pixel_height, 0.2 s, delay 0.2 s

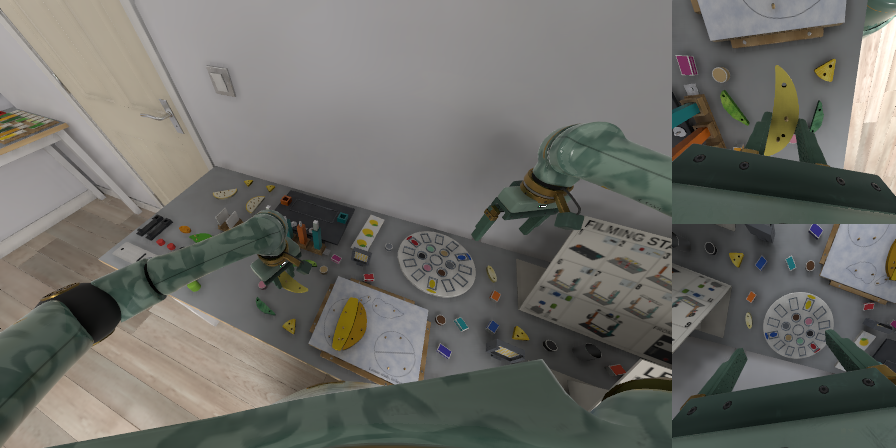R 380 404 316, 0 100 0, -99 0 -14, 110. L -141 565 279, 0 100 0, -67 0 -74, 34. Base. Head -8 50. Camera 667, 0 77 64, 100 0 0

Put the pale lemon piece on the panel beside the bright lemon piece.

R501230263 L307292099500572500487 B500500500
